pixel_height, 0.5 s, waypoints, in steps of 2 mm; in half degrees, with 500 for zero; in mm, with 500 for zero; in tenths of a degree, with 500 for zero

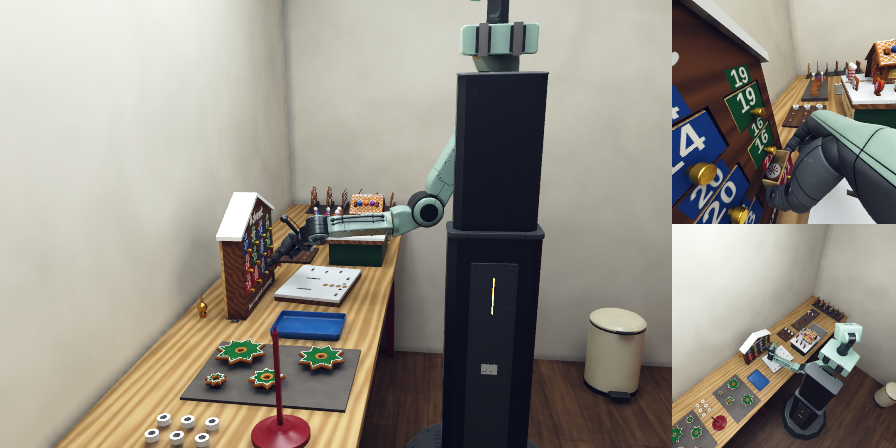R -224 659 1889, -70 71 12, 16 -1 99, 34, tips 19 19 149, 19 90 150, 8 54 76, -14 51 67. Base. Camera 1611, -1 28 96, 100 2 0

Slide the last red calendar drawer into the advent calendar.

R274257476500500500504t500497500i500503500m500500500r500500500 B500500500
